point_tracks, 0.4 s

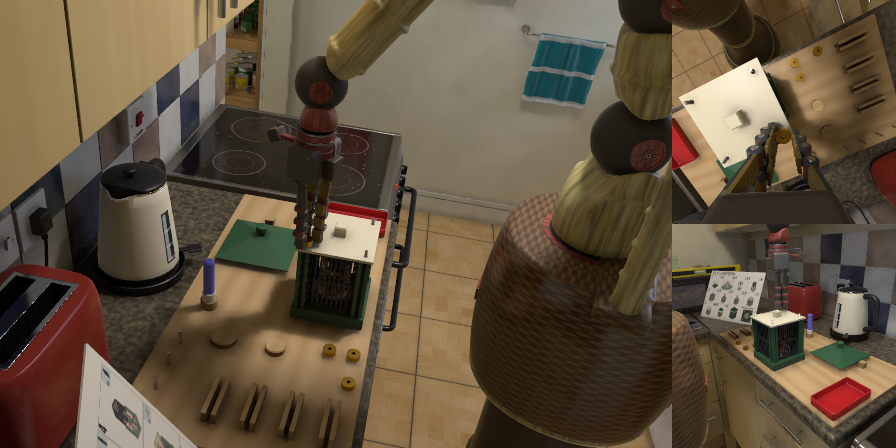R -52 16 1128, -11 84 54, -52 41 -75, 22. Camera 1738, 11 -84 -54
0: (311.4, 172.6, 1.064)
1: (311.9, 227.4, 1.144)
2: (298.6, 237.4, 1.112)

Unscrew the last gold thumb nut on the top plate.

0: (312.2, 172.6, 1.063)
1: (309.8, 224.0, 1.152)
2: (301.3, 240.7, 1.105)
